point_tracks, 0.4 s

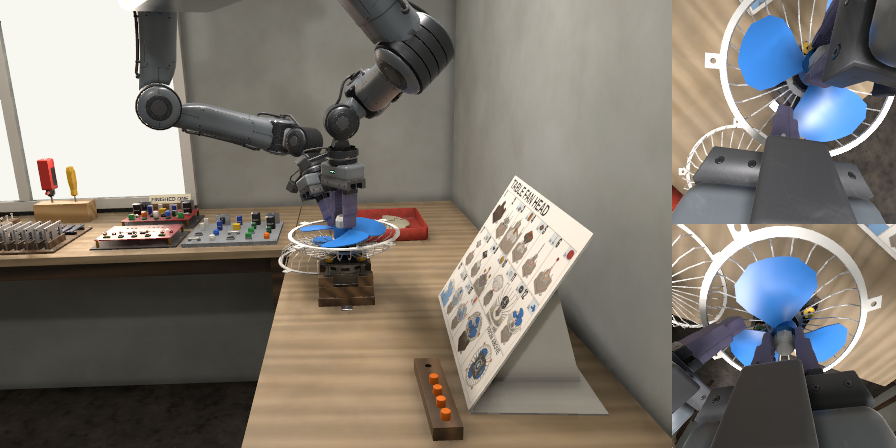R 17 -9 1179, 3 96 26, 57 20 -80, 31. L -3 1 1259, 34 93 -15, -79 19 -59, 0. Base. Camera 473, -4 -96 -26
0: (341.3, 163.2, 1.147)
1: (336.2, 216.7, 1.199)
2: (350.0, 221.3, 1.159)
10: (315.9, 175.4, 1.277)
11: (330.2, 224.3, 1.253)
12: (337.1, 222.6, 1.265)
base: (0.000, 0.000, 0.000)

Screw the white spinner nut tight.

0: (341.4, 163.6, 1.147)
1: (340.6, 218.3, 1.188)
2: (345.9, 220.4, 1.170)
10: (315.5, 175.7, 1.276)
11: (329.5, 224.7, 1.251)
12: (336.5, 223.1, 1.263)
